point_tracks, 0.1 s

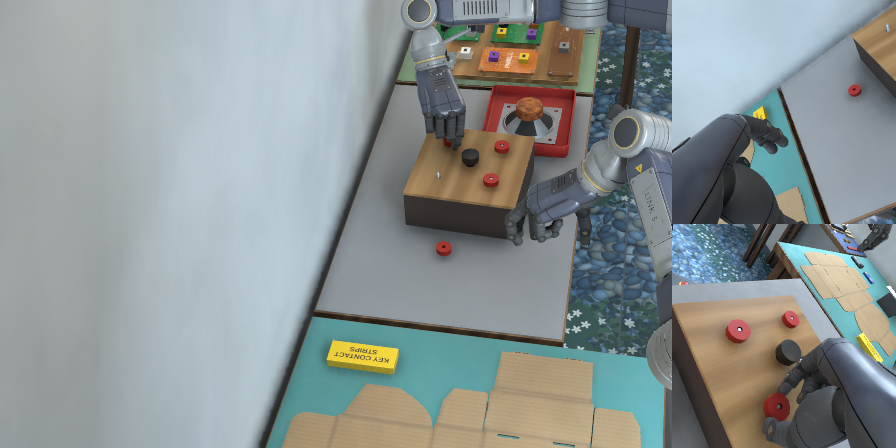R 213 -161 1909, 10 74 67, 27 63 -73, 14, tips 16 26 125, 15 67 126, 7 44 74, -10 40 66, -22 39 59. L 327 18 1561, 10 73 67, 98 4 -20, 84, tips 15 3 125, 24 -96 125, 7 -96 125, -10 -40 66, -21 -39 59. Base. Camera 1288, -10 -73 -67
0: (448.4, 82.6, 1.829)
1: (446.8, 131.0, 1.921)
2: (453.3, 141.4, 1.896)
3: (0.016, 0.026, 0.125)
4: (0.015, 0.067, 0.126)
5: (0.007, 0.044, 0.074)
6: (-0.010, 0.040, 0.066)
7: (-0.022, 0.039, 0.059)
10: (553.5, 174.6, 1.480)
11: (585.5, 236.5, 1.550)
12: (515.8, 233.6, 1.571)
13: (0.015, 0.003, 0.125)
14: (0.024, -0.096, 0.125)
15: (0.007, -0.096, 0.125)
16: (-0.010, -0.040, 0.066)
17: (-0.021, -0.039, 0.059)
base: (0.000, 0.000, 0.000)

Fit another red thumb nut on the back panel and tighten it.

0: (449.3, 82.9, 1.828)
1: (449.2, 132.8, 1.916)
2: (451.5, 139.3, 1.902)
3: (0.015, 0.032, 0.123)
4: (0.016, 0.063, 0.124)
5: (0.007, 0.043, 0.074)
6: (-0.010, 0.040, 0.065)
7: (-0.021, 0.039, 0.059)
10: (553.7, 174.6, 1.480)
11: (585.8, 236.5, 1.550)
12: (515.9, 233.6, 1.570)
13: (0.015, 0.003, 0.124)
16: (-0.010, -0.040, 0.067)
17: (-0.021, -0.039, 0.060)
